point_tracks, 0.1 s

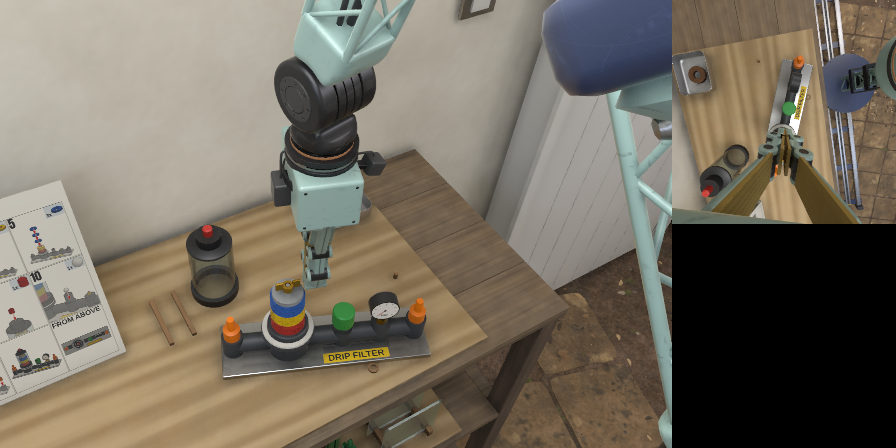R -31 75 975, -6 68 73, 23 73 -65, 0. Base. Camera 1805, 5 -68 -73
0: (316.8, 218.3, 0.887)
1: (312.5, 268.2, 0.982)
2: (315.2, 278.7, 0.969)
base: (0.000, 0.000, 0.000)

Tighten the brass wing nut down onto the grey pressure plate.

0: (316.4, 218.4, 0.887)
1: (312.5, 268.3, 0.982)
2: (315.3, 278.7, 0.969)
